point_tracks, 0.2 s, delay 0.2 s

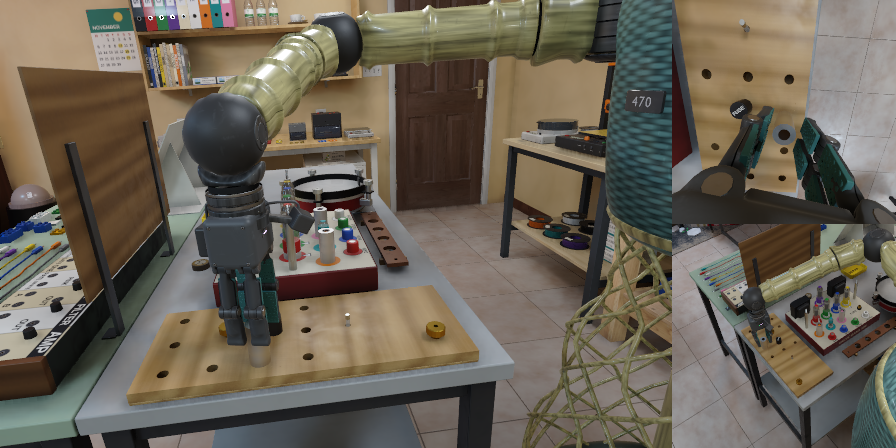R -103 121 522, 6 94 34, -11 35 -93, 38. Base. Camera 361, -6 -94 -33
0: (239.6, 230.0, 0.481)
1: (259.7, 306.4, 0.549)
2: (245.8, 332.5, 0.494)
base: (0.000, 0.000, 0.000)

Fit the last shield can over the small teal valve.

0: (241.4, 241.9, 0.485)
1: (260.9, 316.2, 0.553)
2: (247.3, 343.1, 0.499)
